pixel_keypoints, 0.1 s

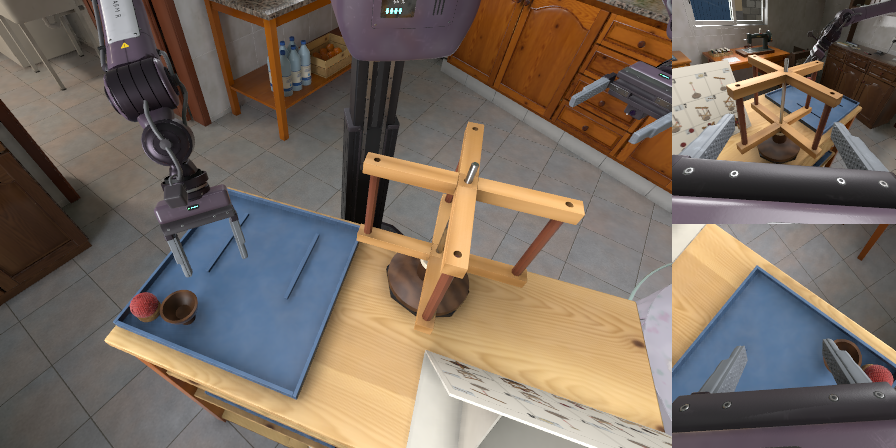R -211 62 595, 20 90 39, -92 30 -24, 86. L 467 -186 587, -88 48 -7, -43 -70 57, 110. Base. Camera 690, 1 -64 -77

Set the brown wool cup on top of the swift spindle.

R329489540387559542330597530 L823293500737311500803370500 B500500500
